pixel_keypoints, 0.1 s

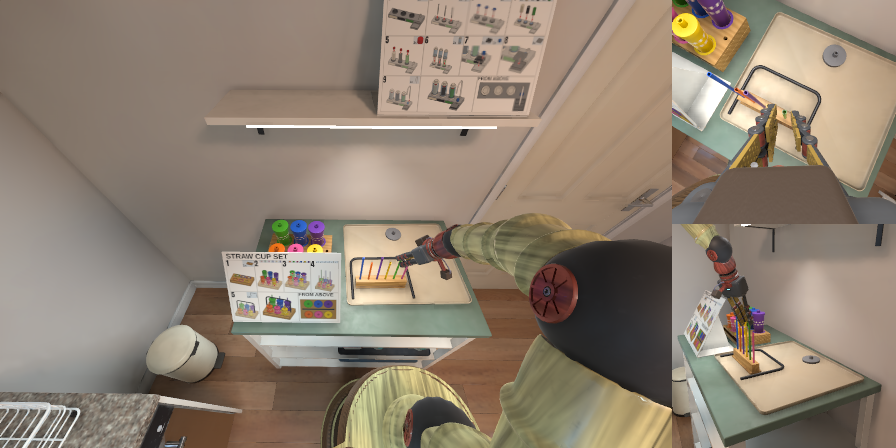R 254 128 825, -22 31 92, 87 -37 33, 22. Base. Camera 916, 0 -67 -74

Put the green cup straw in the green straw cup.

R583543526 B500500500
